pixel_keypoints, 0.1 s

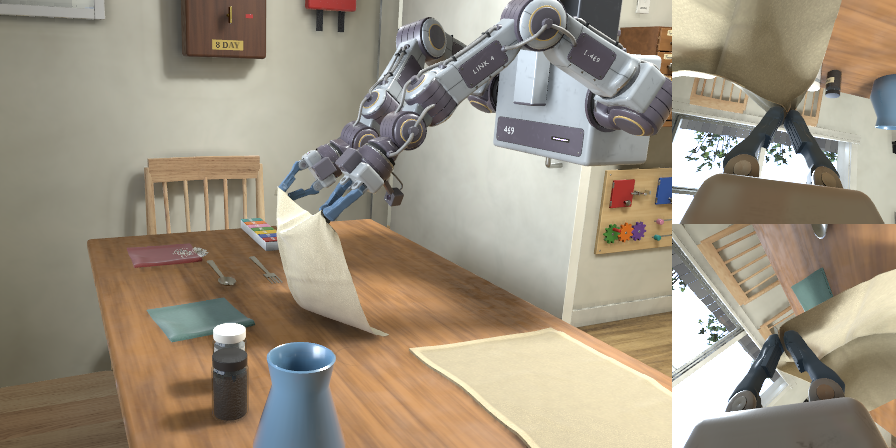R -94 -61 1245, -79 59 -15, 55 80 24, 1. L -9 -21 1043, -67 74 -9, 37 22 -90, 2. Base. Camera 463, 3 -97 -25

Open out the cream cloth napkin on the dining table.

R480402494424437486428449486 L525402482472475471466470476 B500500500
